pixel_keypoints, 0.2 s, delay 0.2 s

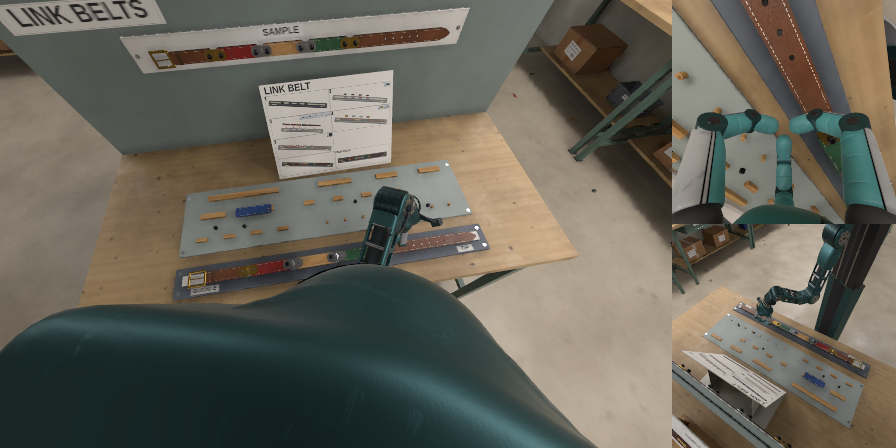R 174 24 775, 0 47 88, -77 56 -30, 15, tips 0 -16 136, 14 8 136, -14 8 136. Base. Head 19 62. Camera 743, 0 -46 -89

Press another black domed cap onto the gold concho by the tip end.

R588451542581478538572489535t500500500i500500500m501499500 B500500500 E499500
